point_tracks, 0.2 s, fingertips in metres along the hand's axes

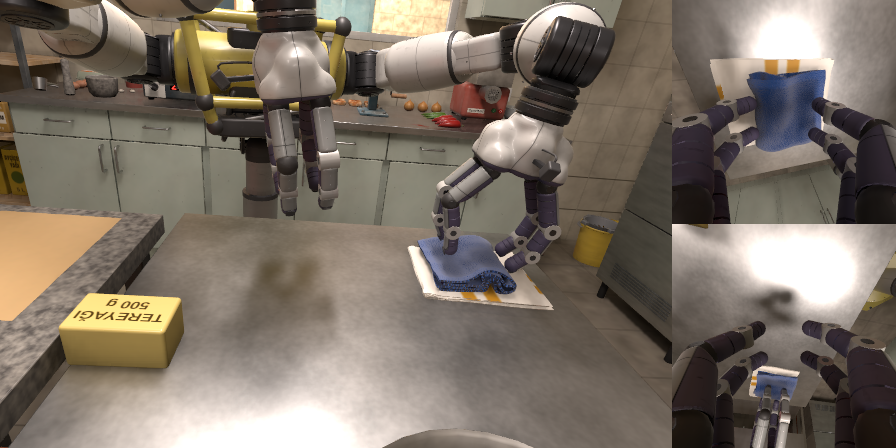R -55 -58 670, 5 90 43, -24 -41 88, 60, tips 29 -42 235, 29 43 234, -29 43 234, -29 -42 234. L 262 38 743, -26 87 42, -96 -26 -6, 91, tips 30 58 234, 29 -58 234, -29 -59 234, -29 58 234. Camera 388, 9 -90 -42
0: (294.8, 114.6, 0.618)
1: (305.8, 196.7, 0.634)
2: (297.9, 180.6, 0.705)
3 thumb: (0.029, -0.042, 0.235)
4 index: (0.029, 0.043, 0.234)
5 middle: (-0.029, 0.043, 0.234)
6 ring: (-0.029, -0.042, 0.234)
10: (506.3, 184.1, 0.692)
11: (449.2, 235.7, 0.740)
12: (506.1, 251.1, 0.746)
13 thumb: (0.030, 0.058, 0.234)
14 index: (0.029, -0.058, 0.234)
15 middle: (-0.029, -0.059, 0.234)
16 ring: (-0.029, 0.058, 0.234)

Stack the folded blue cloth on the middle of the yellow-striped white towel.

0: (294.9, 114.7, 0.618)
1: (305.9, 196.7, 0.635)
2: (298.0, 180.6, 0.705)
3 thumb: (0.029, -0.043, 0.235)
6 ring: (-0.029, -0.043, 0.234)
10: (508.1, 184.0, 0.692)
11: (451.0, 235.7, 0.739)
12: (507.5, 251.1, 0.746)
15 middle: (-0.029, -0.058, 0.234)
